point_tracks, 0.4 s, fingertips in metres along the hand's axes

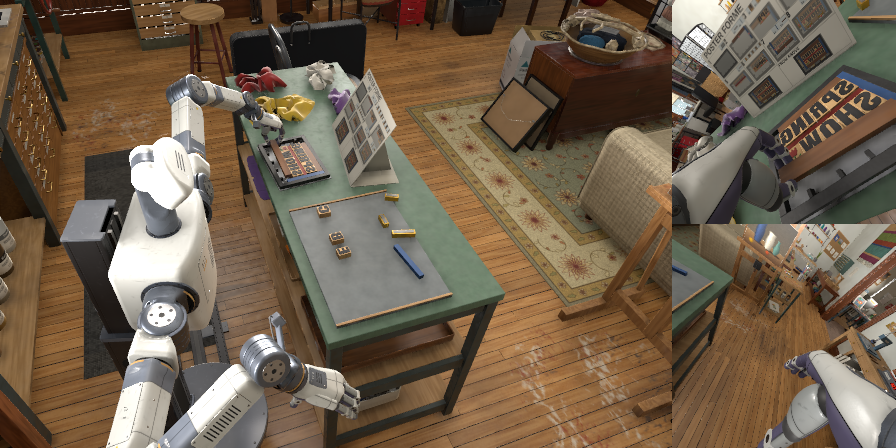R -26 362 1030, -3 71 70, 100 -3 7, 96, tips 15 -12 123, 21 106 124, 4 106 125, -13 107 122, -28 104 102. L -250 -329 2008, -7 65 76, -92 26 -31, 19, tips 15 -30 124, 24 -64 125, 6 -64 125, -10 -42 56, -22 -42 51. Base. Camera 1249, 3 -71 -70
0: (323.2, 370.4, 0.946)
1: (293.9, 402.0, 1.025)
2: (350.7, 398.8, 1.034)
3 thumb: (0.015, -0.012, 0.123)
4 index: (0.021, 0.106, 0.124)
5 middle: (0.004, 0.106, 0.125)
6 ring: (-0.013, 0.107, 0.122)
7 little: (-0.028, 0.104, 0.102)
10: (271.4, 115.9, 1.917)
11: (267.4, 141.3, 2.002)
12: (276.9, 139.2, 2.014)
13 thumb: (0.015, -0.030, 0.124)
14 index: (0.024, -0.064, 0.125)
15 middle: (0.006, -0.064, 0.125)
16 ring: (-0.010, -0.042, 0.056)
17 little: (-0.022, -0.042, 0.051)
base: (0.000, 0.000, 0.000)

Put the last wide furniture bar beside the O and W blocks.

0: (323.2, 370.4, 0.946)
1: (293.8, 402.0, 1.025)
2: (350.7, 398.8, 1.034)
10: (271.3, 120.2, 1.935)
11: (269.7, 145.4, 2.020)
12: (275.6, 144.0, 2.028)
13 thumb: (0.018, -0.058, 0.113)
14 index: (0.022, -0.049, 0.120)
15 middle: (0.005, -0.050, 0.119)
16 ring: (-0.010, -0.042, 0.057)
